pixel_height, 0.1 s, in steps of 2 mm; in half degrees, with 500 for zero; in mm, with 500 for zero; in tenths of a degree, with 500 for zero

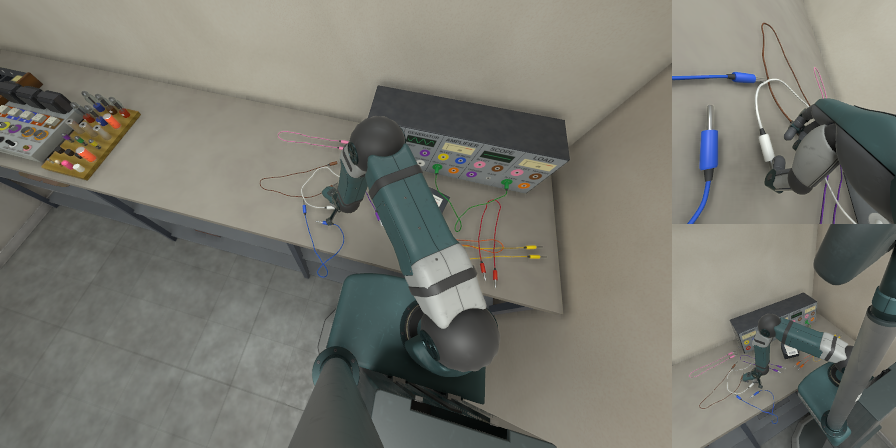R -10 906 499, 15 98 11, -59 0 81, 16, tips 17 25 107, 17 69 108, 6 43 74. Base. Camera 1778, 0 91 41, 100 0 0

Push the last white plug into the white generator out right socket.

R332206429500499500499t500500500i500501500m500500500 B500500500
